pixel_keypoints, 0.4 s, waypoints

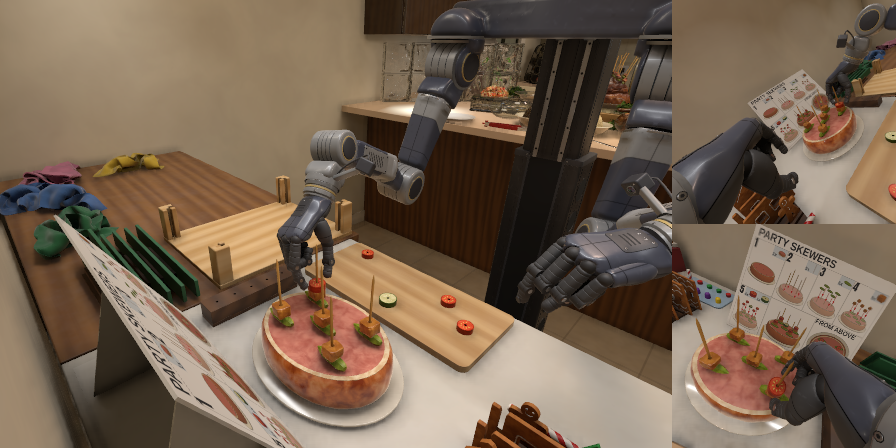R -36 91 671, 20 96 20, -73 28 -62, 23, tips 15 21 124, 15 74 125, 6 44 74, -9 40 66, -21 39 59. L 261 96 495, -47 74 47, 87 31 38, 18, tips 15 -23 125, 16 -70 126, 6 -44 74, -10 -40 66, -22 -39 59. Base. Camera 489, 1 -90 -43

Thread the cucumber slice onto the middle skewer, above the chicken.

R471448541495538542475551538t500496500i500504500m500500500r500501499l500500500 L775508500711616502688604499t500499500i500500500m500500500r500500500l500500500 B500500500
